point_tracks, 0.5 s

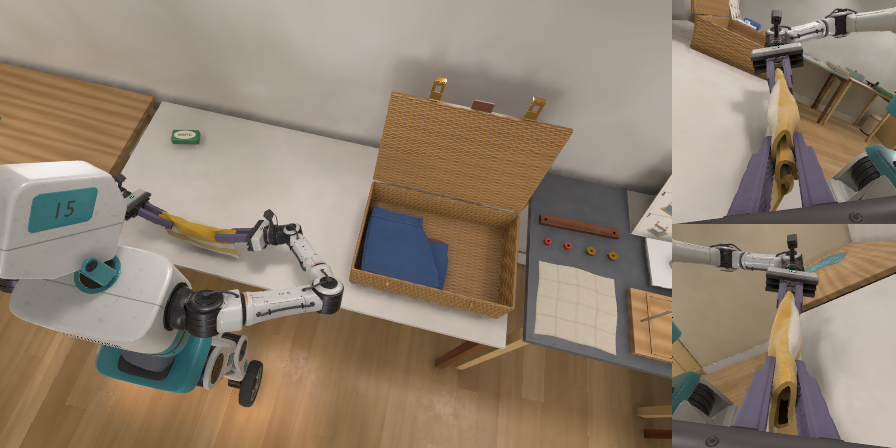R -390 38 1391, -98 1 22, 19 -48 85, 21. L -565 -4 1407, 89 45 7, -19 49 -85, 22. Base. Camera 1412, 3 -44 -90
0: (252.9, 234.1, 1.365)
1: (217.3, 237.4, 1.374)
2: (222.5, 231.3, 1.409)
10: (138.2, 205.9, 1.399)
11: (167.1, 224.8, 1.389)
12: (173.6, 218.9, 1.425)
base: (0.000, 0.000, 0.000)

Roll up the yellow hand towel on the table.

0: (254.1, 228.6, 1.365)
1: (217.4, 231.2, 1.361)
2: (222.1, 228.9, 1.400)
10: (139.4, 200.4, 1.398)
11: (166.9, 218.4, 1.377)
12: (172.8, 216.5, 1.415)
